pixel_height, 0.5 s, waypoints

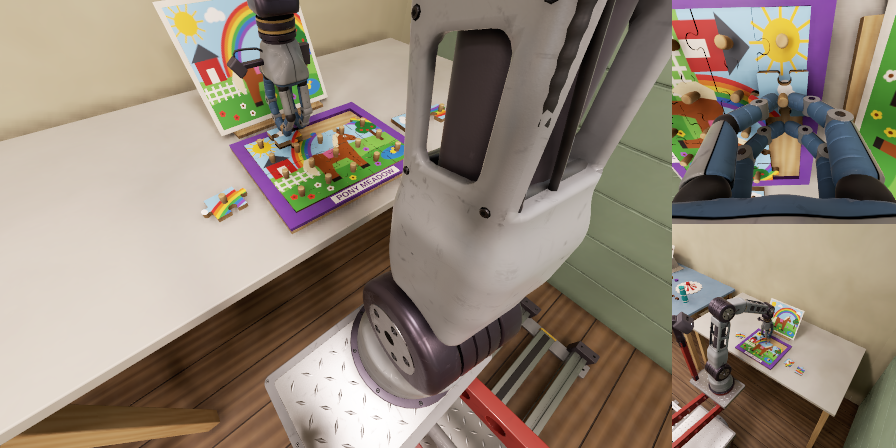R -94 280 483, 0 100 1, -57 -1 82, 7, tips 18 -12 147, 18 11 147, -18 6 146, -18 -6 146. Base. Camera 328, 0 79 61, 100 0 0

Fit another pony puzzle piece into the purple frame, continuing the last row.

R291124044502501501493t500507497i500490496m500493497r500508497
